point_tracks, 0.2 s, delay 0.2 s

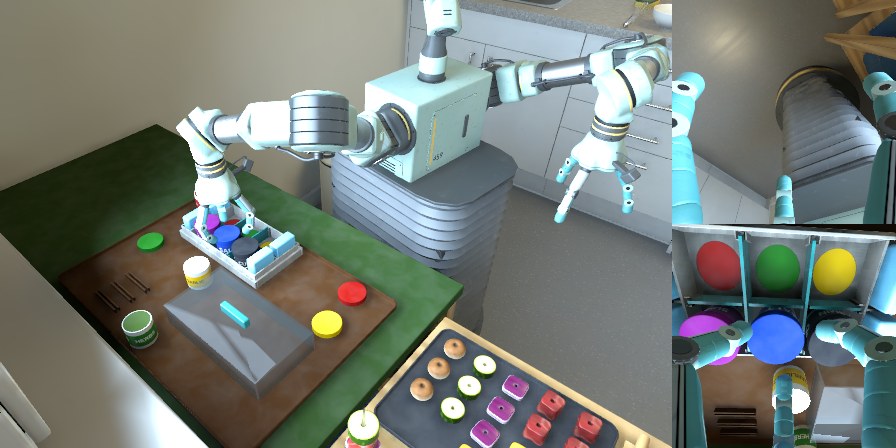R -239 7 1080, 6 76 64, 37 58 -72, 65, tips 0 -40 146, 35 20 146, -35 20 146. L 499 -50 992, 2 77 64, -77 42 -48, 142, tips 0 82 147, 71 -41 147, -71 -41 147. Base. Camera 1547, -2 -77 -63
0: (214.8, 181.6, 1.003)
1: (222.4, 215.3, 1.111)
2: (230.5, 237.9, 1.049)
3: (0.000, -0.040, 0.146)
4: (0.035, 0.020, 0.146)
5: (-0.035, 0.020, 0.146)
10: (600.9, 146.8, 0.916)
11: (559.9, 215.0, 0.953)
12: (602.1, 183.2, 1.031)
13: (0.000, 0.082, 0.147)
14: (0.071, -0.041, 0.147)
15: (-0.071, -0.041, 0.147)
base: (0.000, 0.000, 0.000)

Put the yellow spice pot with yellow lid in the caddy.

0: (245.9, 198.6, 0.939)
1: (247.0, 233.5, 1.044)
2: (263.8, 256.5, 0.988)
10: (601.4, 147.1, 0.916)
11: (560.3, 215.3, 0.953)
12: (602.5, 183.5, 1.031)
